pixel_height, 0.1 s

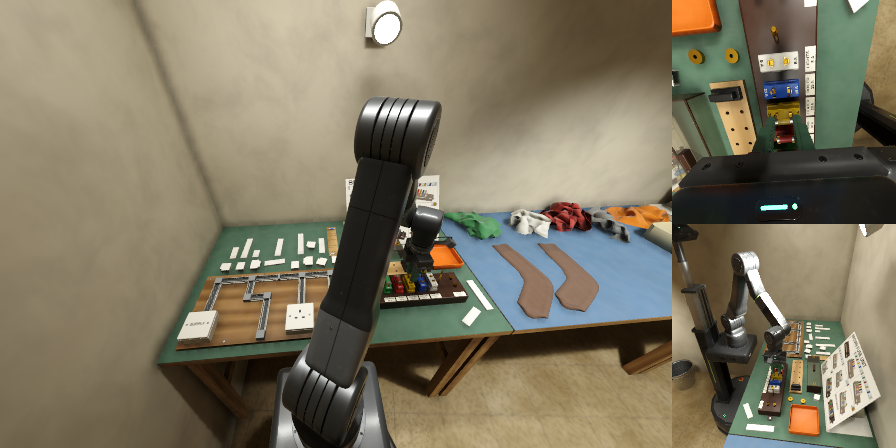R 257 601 503, 0 100 0, 9 0 -100, 25. Base. Camera 704, 0 61 79, 100 0 0

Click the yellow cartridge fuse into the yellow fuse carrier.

R411274098500500500490 B500500500
